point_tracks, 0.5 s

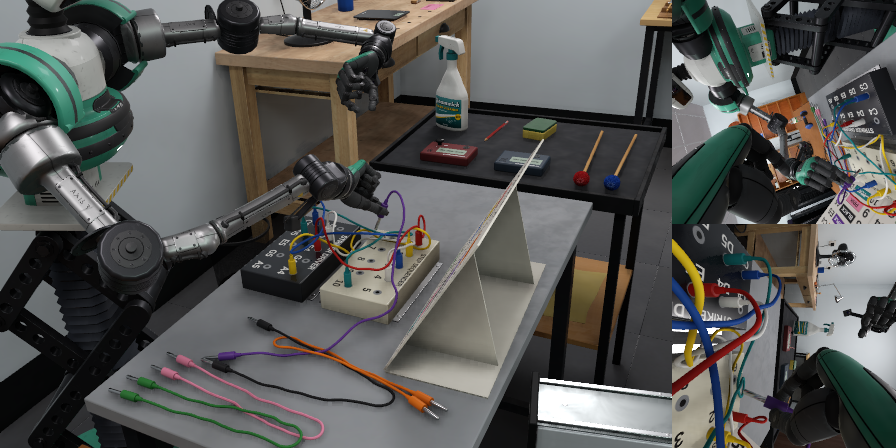R 86 -33 1375, 77 44 45, -21 -50 84, 2, tips 16 35 124, 16 58 126, 7 45 62, -10 43 56, -22 41 51. L 58 -248 1506, 27 77 -58, 96 -17 21, 8, tips 15 -30 124, 15 -63 125, 6 -43 74, -10 -40 66, -22 -39 59. Base. Camera 1550, -7 -89 -46
0: (331.3, 176.7, 1.321)
1: (381.0, 208.7, 1.366)
2: (378.1, 203.4, 1.384)
3: (0.016, 0.035, 0.124)
4: (0.016, 0.058, 0.126)
5: (0.007, 0.045, 0.062)
6: (-0.010, 0.043, 0.056)
7: (-0.022, 0.041, 0.051)
10: (346.9, 69.5, 1.575)
11: (368.9, 105.0, 1.509)
12: (356.1, 106.8, 1.503)
13: (0.015, -0.030, 0.124)
14: (0.015, -0.063, 0.125)
15: (0.006, -0.043, 0.074)
16: (-0.010, -0.040, 0.066)
17: (-0.022, -0.039, 0.059)
base: (0.000, 0.000, 0.000)

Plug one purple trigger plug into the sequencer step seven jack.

0: (331.2, 183.8, 1.329)
1: (382.2, 212.8, 1.373)
2: (379.5, 208.0, 1.390)
3: (0.017, 0.049, 0.120)
4: (0.019, 0.043, 0.120)
5: (0.007, 0.045, 0.063)
6: (-0.011, 0.042, 0.056)
7: (-0.021, 0.041, 0.051)
10: (346.9, 69.4, 1.575)
11: (368.9, 104.9, 1.509)
12: (356.1, 106.8, 1.503)
13: (0.015, -0.029, 0.125)
14: (0.015, -0.063, 0.126)
16: (-0.010, -0.040, 0.065)
17: (-0.021, -0.040, 0.059)
